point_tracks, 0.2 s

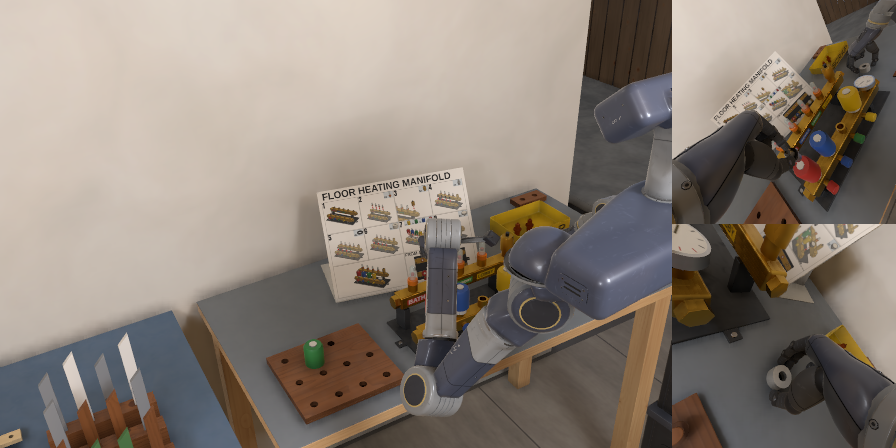R 610 123 1936, 7 86 50, -83 -22 50, 40, tips 15 19 124, 24 75 125, 7 74 125, -10 40 66, -21 39 60. L 245 106 1596, 8 76 64, -4 65 -76, 2, tips 16 -35 125, 16 -59 126, 6 -45 63, -10 -43 56, -22 -42 51. Base. Camera 1129, -7 -86 -51
0: (559.8, 230.3, 1.876)
1: (566.9, 270.3, 1.921)
2: (545.2, 264.7, 1.951)
3: (0.015, 0.019, 0.124)
4: (0.024, 0.075, 0.125)
5: (0.007, 0.074, 0.125)
6: (-0.010, 0.040, 0.066)
7: (-0.021, 0.039, 0.060)
10: (443.9, 229.5, 1.519)
11: (443.2, 272.8, 1.587)
12: (442.4, 266.1, 1.604)
13: (0.016, -0.035, 0.125)
14: (0.016, -0.059, 0.126)
15: (0.006, -0.045, 0.063)
16: (-0.010, -0.043, 0.056)
17: (-0.022, -0.042, 0.051)
base: (0.000, 0.000, 0.000)

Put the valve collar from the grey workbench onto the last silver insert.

0: (559.7, 230.4, 1.876)
1: (566.8, 270.3, 1.921)
2: (545.2, 264.8, 1.951)
3: (0.015, 0.020, 0.124)
7: (-0.021, 0.039, 0.059)
10: (462.3, 221.8, 1.538)
11: (460.5, 263.4, 1.611)
12: (459.6, 257.2, 1.625)
13: (0.017, -0.046, 0.122)
14: (0.018, -0.048, 0.123)
17: (-0.021, -0.042, 0.051)
